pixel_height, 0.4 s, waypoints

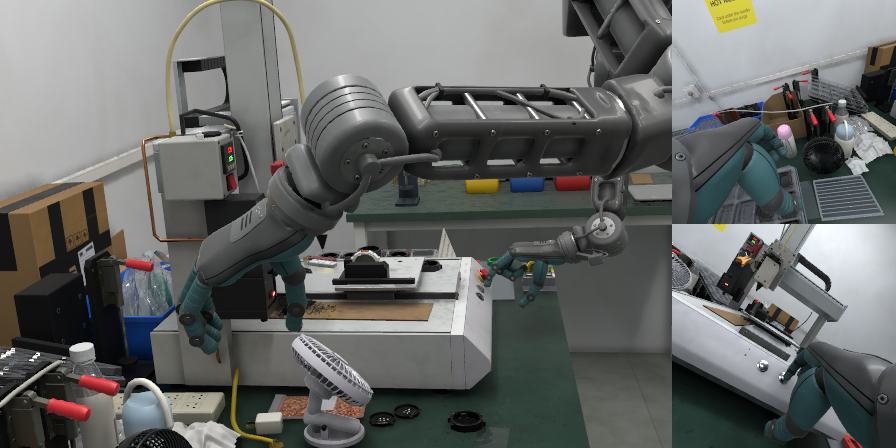R 304 537 1523, -51 85 9, -82 -52 25, 42, tips 15 8 124, 15 86 126, 6 43 74, -10 40 66. L -97 261 705, 0 94 33, 100 0 1, 60, tips 15 -9 125, 21 -84 125, 5 -84 125, -13 -85 122. Base. Camera 629, -2 24 97, 100 7 0

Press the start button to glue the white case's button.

R505292088500500501501t500499500i500500500m500500500r500500500 L252320367500500500501t500500500i500500500m500500500r500500500 B500500500
